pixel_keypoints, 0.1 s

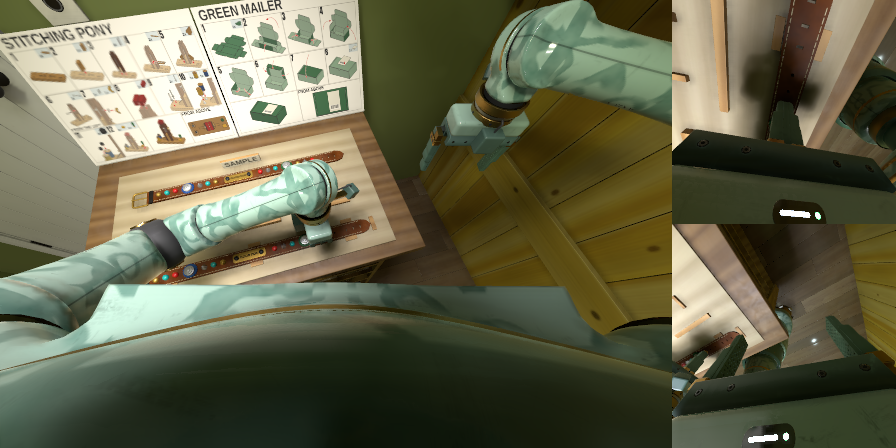R 242 -123 458, 0 41 91, 100 1 0, 110. L -45 24 550, -1 40 91, 27 88 -39, 0. Base. Camera 1397, 0 -40 -92

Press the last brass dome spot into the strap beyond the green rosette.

R653332498 L467470478476518474472495491 B500500500
